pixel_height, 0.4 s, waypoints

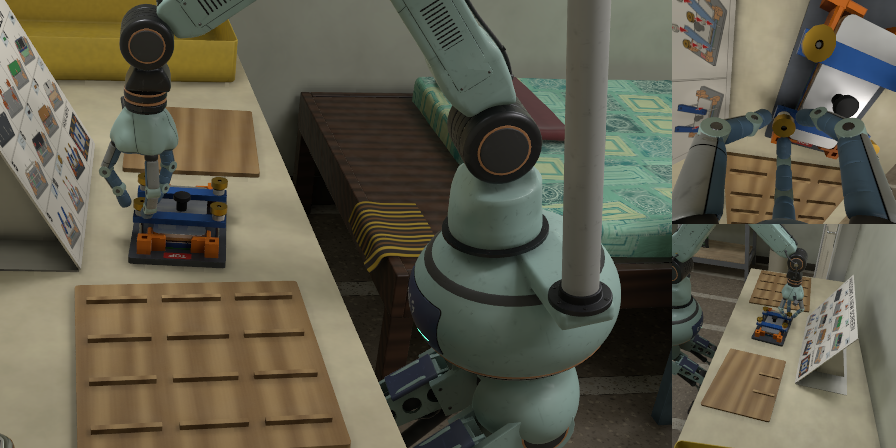R -203 767 1445, 0 100 0, 99 0 -11, 33, tips 0 -24 146, 21 12 146, -21 12 147. Base. Camera 837, 5 47 88, 99 -11 0

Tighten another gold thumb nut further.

R142199070500507500489t500506500i496498501m505497499 B499500500
